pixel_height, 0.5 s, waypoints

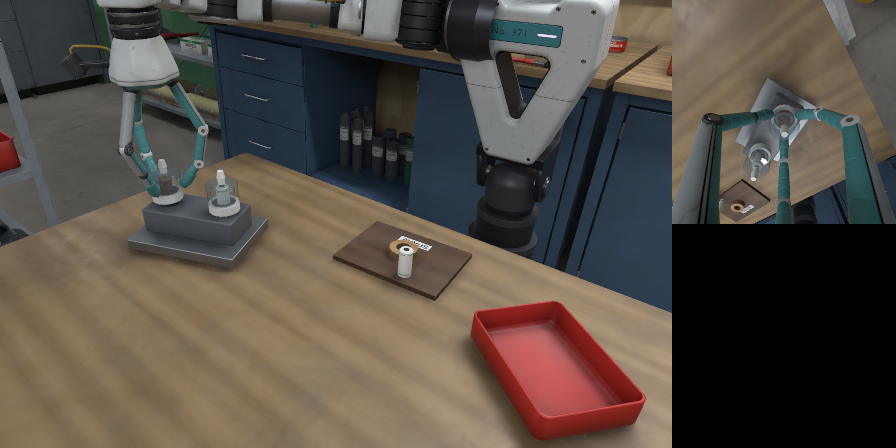R -246 321 660, 0 100 0, 28 -1 96, 38, tips 0 -25 198, 21 14 199, -22 13 199. Camera 410, 0 51 86, 100 -1 0

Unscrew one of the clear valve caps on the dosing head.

R164181090499348499485t500513497i483486494m518488494
